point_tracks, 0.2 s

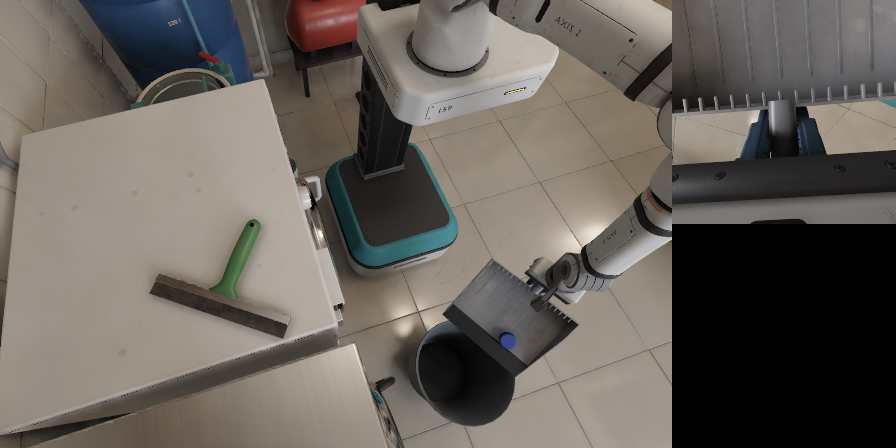R 522 158 874, 14 28 95, -73 -62 29, 22. Camera 1436, -2 -41 -91
0: (558.9, 278.0, 0.760)
1: (543.5, 289.5, 0.868)
2: (529.0, 278.6, 0.880)

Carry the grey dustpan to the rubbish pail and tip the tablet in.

0: (556.3, 283.8, 0.751)
1: (538.7, 289.6, 0.862)
2: (531.7, 284.4, 0.868)
